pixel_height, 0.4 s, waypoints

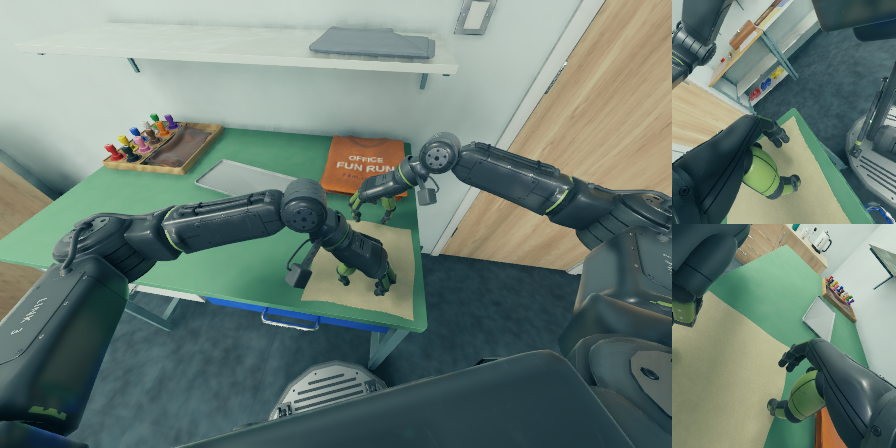R 90 433 383, -1 100 0, -98 0 22, 51, tips 15 14 124, 24 79 126, 6 80 125, -10 40 66, -21 39 59. L 54 434 201, 1 100 0, -98 1 21, 51, tips 15 -14 124, 24 -80 125, 7 -80 125, -10 -40 66, -21 -39 60. Base. Head -12 50. Camera 500, 0 77 64, 100 0 0

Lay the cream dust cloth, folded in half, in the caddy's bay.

R367229015500499499501t500499500i500500500m500500500r500500500l500500500 L357292017500499500501t500500500i500500500m500500500r500500500l500500500 B500500500
